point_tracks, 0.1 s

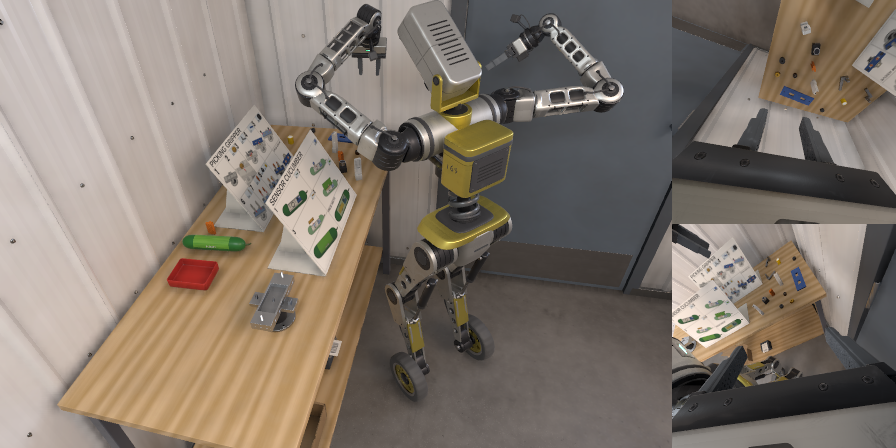R 539 -552 1645, -72 43 54, 39 -39 83, 110. L 113 -521 1619, 7 50 86, -99 -7 12, 46. Base. Camera 1883, -7 -77 -63
0: (523.4, 41.5, 1.581)
1: (488.6, 65.7, 1.591)
2: (493.0, 61.4, 1.700)
10: (368.1, 40.5, 1.515)
11: (358.7, 69.5, 1.623)
12: (377.9, 70.2, 1.615)
base: (0.000, 0.000, 0.000)

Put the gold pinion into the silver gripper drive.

10: (368.7, 41.4, 1.523)
11: (359.1, 70.3, 1.630)
12: (378.3, 70.9, 1.623)
